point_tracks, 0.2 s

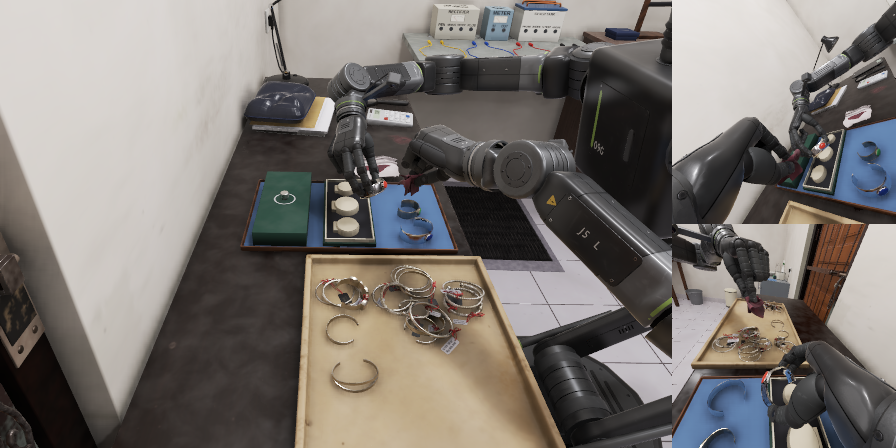R 68 -80 914, 36 91 20, -39 34 -86, 56, tips 13 11 124, 24 82 125, 5 83 126, -10 43 56, -22 41 51. L 132 -79 748, -35 41 84, 46 86 -23, 0, tips 15 -38 125, 16 -54 126, 6 -45 63, -10 -43 56, -22 -42 51. Base. Camera 543, 2 -83 -55
0: (348.1, 123.9, 0.890)
1: (375.6, 177.2, 0.946)
2: (362.9, 187.5, 0.881)
3: (0.013, 0.011, 0.124)
4: (0.024, 0.082, 0.125)
5: (0.005, 0.083, 0.126)
6: (-0.010, 0.043, 0.056)
7: (-0.022, 0.041, 0.051)
10: (459.9, 131.2, 0.647)
11: (419.9, 179.4, 0.746)
12: (413.8, 169.0, 0.750)
13: (0.015, -0.038, 0.125)
14: (0.016, -0.054, 0.126)
15: (0.006, -0.045, 0.063)
16: (-0.010, -0.043, 0.056)
17: (-0.022, -0.042, 0.051)
base: (0.000, 0.000, 0.000)

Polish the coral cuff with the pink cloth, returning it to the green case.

0: (346.1, 130.9, 0.875)
1: (365.5, 185.0, 0.941)
2: (358.8, 195.4, 0.887)
3: (0.014, 0.030, 0.122)
4: (0.023, 0.074, 0.124)
5: (0.006, 0.073, 0.124)
7: (-0.021, 0.041, 0.052)
10: (458.6, 130.9, 0.648)
11: (419.0, 179.3, 0.746)
12: (412.8, 169.0, 0.751)
13: (0.017, -0.059, 0.117)
14: (0.020, -0.033, 0.117)
16: (-0.010, -0.044, 0.056)
17: (-0.021, -0.042, 0.051)
